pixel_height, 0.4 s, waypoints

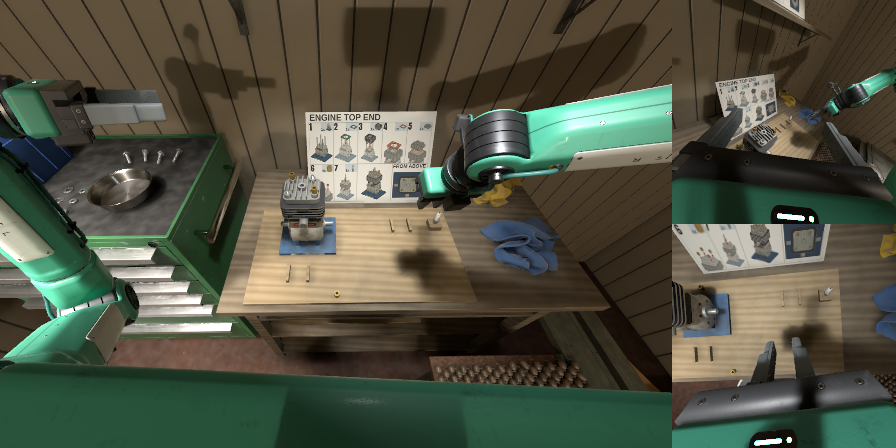R 199 376 369, -5 91 41, 99 0 11, 23. L -263 161 354, 83 21 51, 55 -20 -81, 110. Base. Head 2 50. Camera 641, 0 77 64, 100 0 0

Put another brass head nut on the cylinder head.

R428202265 L229102463452523510500
